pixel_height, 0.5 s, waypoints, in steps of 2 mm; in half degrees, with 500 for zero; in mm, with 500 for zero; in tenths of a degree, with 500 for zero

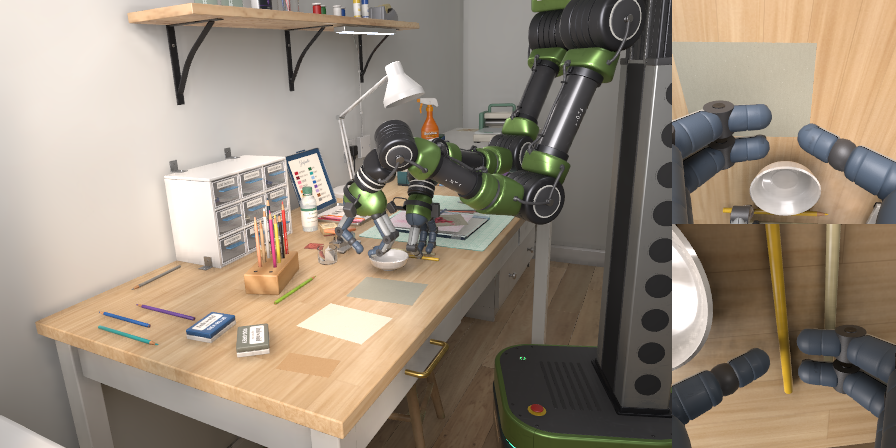R 176 438 1185, 4 100 7, 48 -8 87, 17, tips 0 -18 129, 12 17 130, -12 16 130. L 41 370 1028, 0 100 0, -86 0 51, 17, tips 0 18 129, 12 -16 131, -12 -16 131. Base. Camera 1188, -2 28 96, 100 6 0

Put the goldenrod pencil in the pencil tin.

R421257371500500500498t500501500i500498500m500498500 L366254408500500500499t500500501i500500500m500500500 B500500500
